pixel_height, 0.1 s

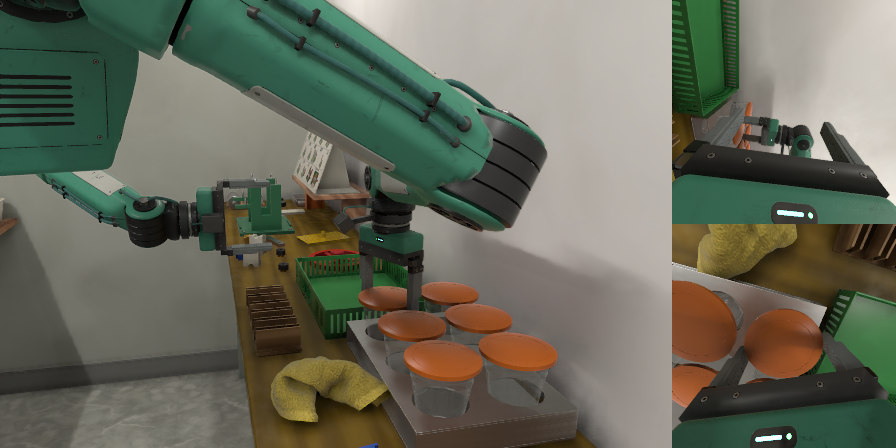R 92 339 872, 0 100 1, -62 -1 79, 102. L -133 221 980, 98 -1 22, -1 -100 -1, 110. Base. Camera 452, 0 23 97, 100 0 0

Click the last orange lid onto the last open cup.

R387302100500500500490 L264215230500500500500 B500500500
